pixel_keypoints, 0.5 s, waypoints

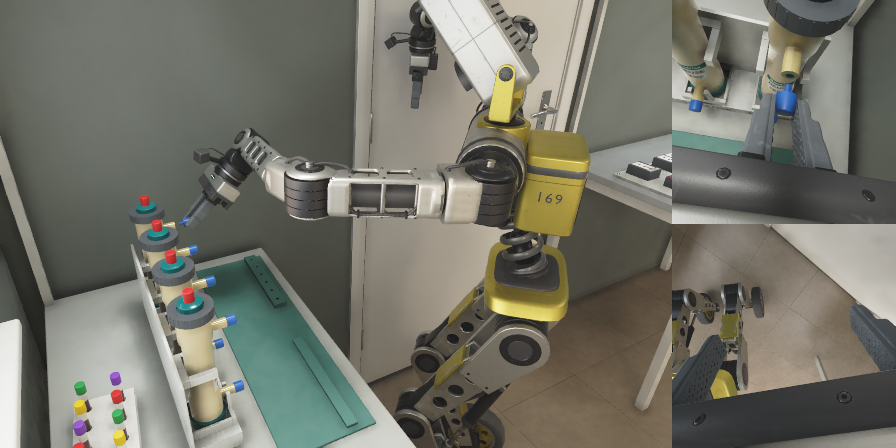R 218 -346 1360, -1 84 54, 20 -53 82, 110. L -314 -7 1088, -64 77 6, -45 -44 78, 16. Base. Camera 1503, 1 -88 -48

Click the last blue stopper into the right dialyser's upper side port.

L375434488339495483341501494 B500500500
